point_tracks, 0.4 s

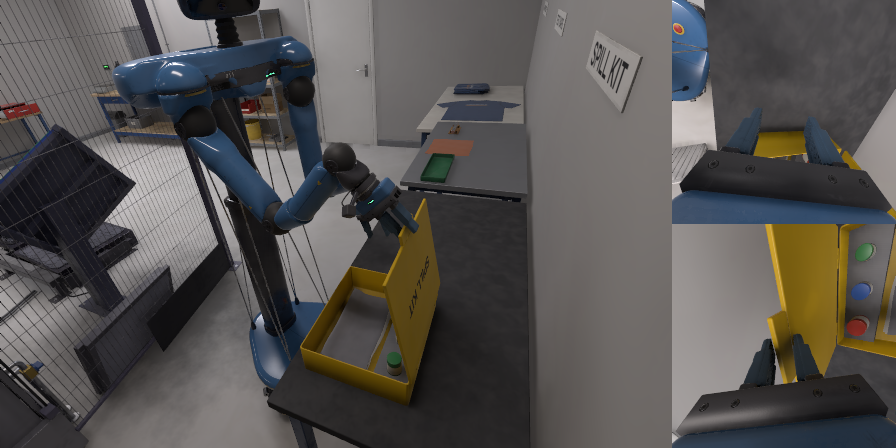R 163 14 768, 70 71 11, -58 48 66, 28. L 154 32 1209, 38 84 38, 83 -12 -54, 60. Base. Camera 1702, -10 -84 -54
0: (370.0, 191.7, 0.756)
1: (413.6, 224.1, 0.753)
2: (398.6, 233.8, 0.784)
10: (366.2, 203.0, 1.163)
11: (387.6, 230.5, 1.187)
12: (367.8, 232.9, 1.231)
base: (0.000, 0.000, 0.000)

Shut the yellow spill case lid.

0: (331.1, 200.4, 0.816)
1: (372.8, 228.0, 0.807)
2: (363.3, 236.7, 0.835)
10: (366.2, 203.0, 1.163)
11: (387.6, 230.5, 1.188)
12: (367.8, 232.9, 1.231)
